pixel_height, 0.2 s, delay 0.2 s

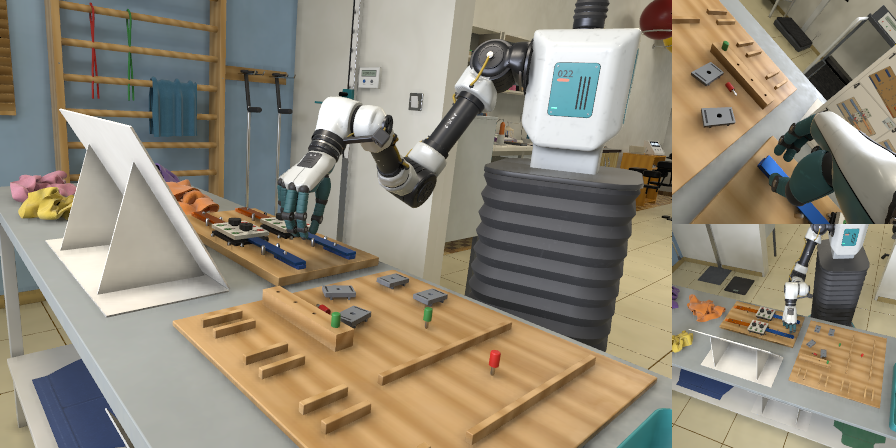R -36 223 851, 0 100 0, -57 0 -82, 22, tips 15 28 124, 24 65 125, 6 65 125, -10 40 66, -22 39 59. Base. Camera 315, 2 24 97, 100 -7 0

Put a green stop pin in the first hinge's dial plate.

R347243091500467500501t500500500i501500500m500500500r500500500l500500500 B500500500
